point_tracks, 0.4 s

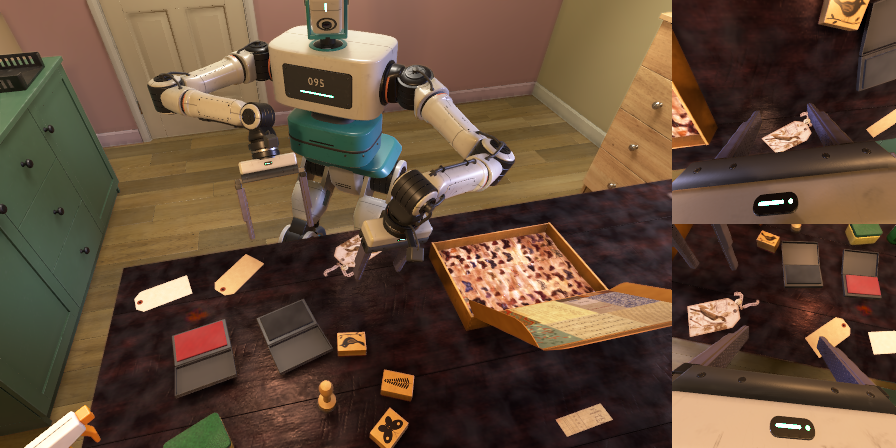R -129 8 947, 18 97 15, -96 21 -18, 128. L 93 98 884, -15 58 80, -95 15 -29, 86. Camera 732, -2 -73 -69
0: (269.6, 176.2, 0.929)
1: (310.7, 220.0, 0.961)
2: (248.9, 233.3, 0.934)
10: (391.6, 237.2, 0.789)
11: (354.8, 271.8, 0.869)
12: (398.7, 263.1, 0.900)

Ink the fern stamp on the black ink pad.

0: (234.6, 160.8, 0.946)
1: (276.0, 204.3, 0.980)
2: (214.4, 216.8, 0.952)
10: (395.0, 252.9, 0.747)
11: (358.5, 295.2, 0.817)
12: (408.0, 292.6, 0.835)
